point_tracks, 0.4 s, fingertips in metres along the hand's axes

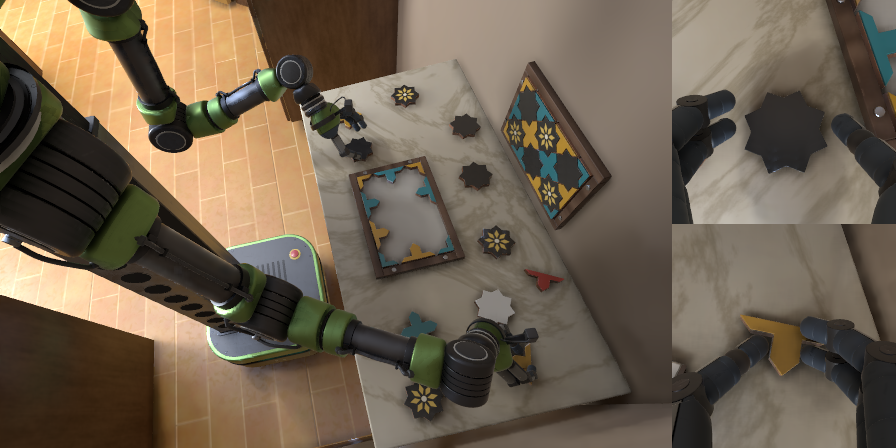R 362 265 729, 74 42 53, 3 76 -64, 23, tips 0 -20 146, 12 20 147, -12 19 147. L 58 -221 980, 71 29 65, -7 94 -34, 71, tips 0 45 146, 12 -43 146, -12 -44 146. Camera 1670, -12 -44 -89
0: (487.7, 342.9, 0.666)
1: (515.9, 347.5, 0.743)
2: (523.5, 369.5, 0.715)
3 thumb: (0.000, -0.020, 0.146)
4 index: (0.012, 0.020, 0.147)
5 middle: (-0.012, 0.019, 0.147)
10: (324.1, 117.7, 0.903)
11: (356.2, 154.2, 0.965)
12: (358.0, 124.4, 0.996)
13 thumb: (0.000, 0.045, 0.146)
14 index: (0.012, -0.043, 0.146)
15 middle: (-0.012, -0.044, 0.146)

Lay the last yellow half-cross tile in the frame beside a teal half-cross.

0: (487.7, 343.7, 0.667)
1: (517.8, 353.8, 0.737)
2: (521.3, 364.0, 0.724)
3 thumb: (0.000, -0.002, 0.138)
4 index: (0.012, 0.004, 0.142)
5 middle: (-0.012, 0.004, 0.142)
10: (324.2, 117.7, 0.903)
11: (356.2, 154.4, 0.965)
12: (358.1, 124.2, 0.996)
14 index: (0.012, -0.044, 0.146)
